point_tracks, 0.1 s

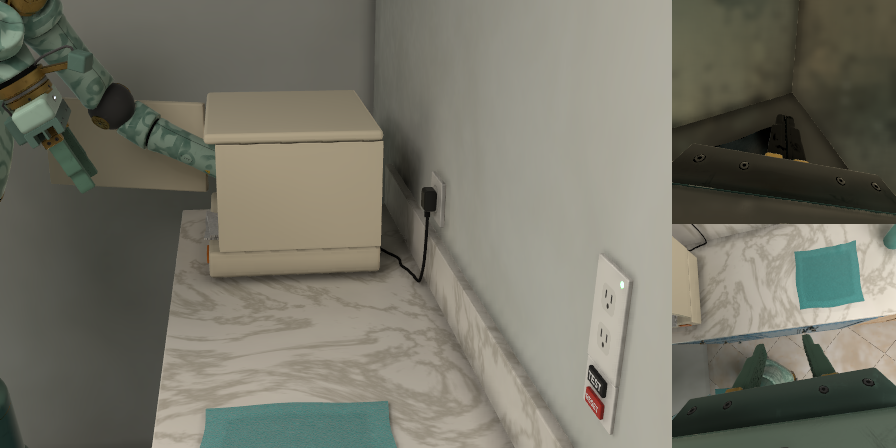R -334 -65 1173, 46 80 40, 20 34 -92, 50. L -12 5 1750, 85 52 -10, -39 49 -78, 0. Camera 1549, 1 -94 -34
0: (30.8, 97.5, 1.125)
1: (85.8, 167.0, 1.205)
2: (82.6, 182.4, 1.140)
10: (278.1, 194.4, 1.762)
11: (327.1, 227.9, 1.742)
12: (331.2, 222.9, 1.758)

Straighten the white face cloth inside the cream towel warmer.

0: (31.0, 97.3, 1.126)
1: (85.9, 166.8, 1.205)
2: (82.7, 182.1, 1.141)
10: (273.6, 192.1, 1.766)
11: (321.6, 225.6, 1.738)
12: (327.9, 218.6, 1.764)
